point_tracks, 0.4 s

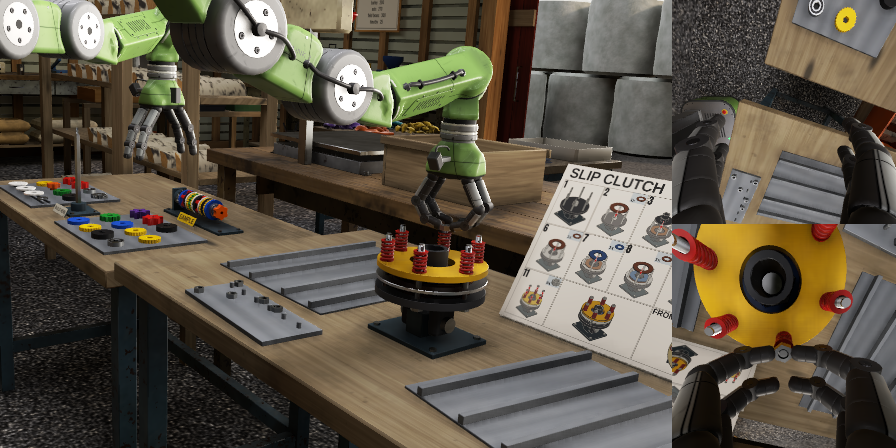R 190 10 1240, -6 97 22, -84 -17 52, 14, tips 19 -15 131, 18 15 131, -18 12 130, -18 -13 130. L -369 -155 1572, -6 97 22, 56 -15 81, 126, tips 19 74 147, 18 -74 147, -18 -74 146, -18 74 147. Base. Camera 1250, 6 -97 -22
0: (455.4, 157.4, 1.214)
1: (458.0, 230.6, 1.231)
2: (439.3, 227.1, 1.249)
3: (0.019, -0.015, 0.131)
4: (0.018, 0.015, 0.131)
5: (-0.018, 0.012, 0.130)
6: (-0.018, -0.013, 0.130)
10: (160.8, 92.2, 1.546)
11: (185.6, 147.4, 1.632)
12: (133.5, 152.1, 1.513)
13: (0.019, 0.074, 0.147)
14: (0.018, -0.074, 0.147)
15: (-0.018, -0.074, 0.146)
16: (-0.018, 0.074, 0.147)
base: (0.000, 0.000, 0.000)

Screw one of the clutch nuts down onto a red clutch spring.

0: (461.6, 159.4, 1.200)
1: (456.7, 233.8, 1.212)
2: (452.9, 229.3, 1.242)
3: (0.019, -0.014, 0.130)
4: (0.018, 0.012, 0.130)
5: (-0.018, 0.013, 0.130)
6: (-0.018, -0.014, 0.130)
10: (160.8, 92.3, 1.546)
11: (185.6, 147.4, 1.632)
12: (133.5, 152.2, 1.513)
13: (0.018, 0.073, 0.148)
14: (0.018, -0.073, 0.147)
15: (-0.018, -0.075, 0.146)
16: (-0.018, 0.075, 0.146)
